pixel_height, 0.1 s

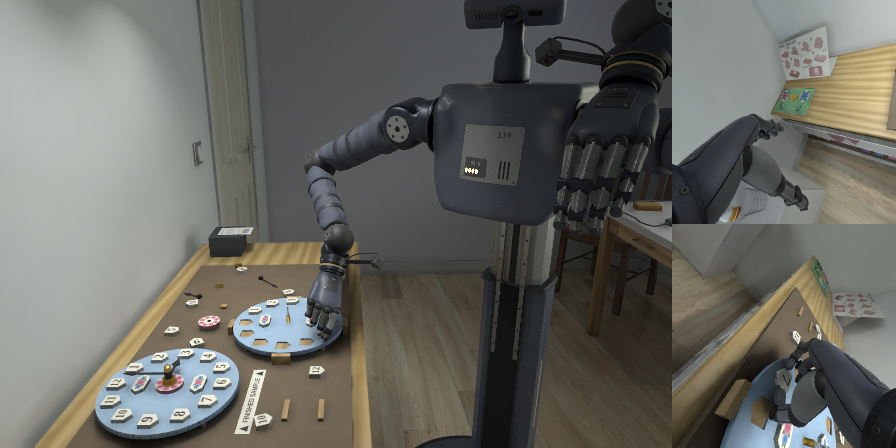R -43 570 965, -29 96 0, 0 0 -100, 21, tips 17 22 107, 17 71 108, 6 45 63, -10 42 56, -22 42 51. L 274 151 514, 0 100 0, 66 0 75, 96, tips 15 12 123, 21 -106 124, 4 -106 125, -12 -107 122, -28 -104 102. Base. Camera 607, -1 30 95, 100 2 0

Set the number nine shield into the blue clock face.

R321329045500501500501t500500500i500500500m500499502r500499502l500499501 L582207456 B500500500
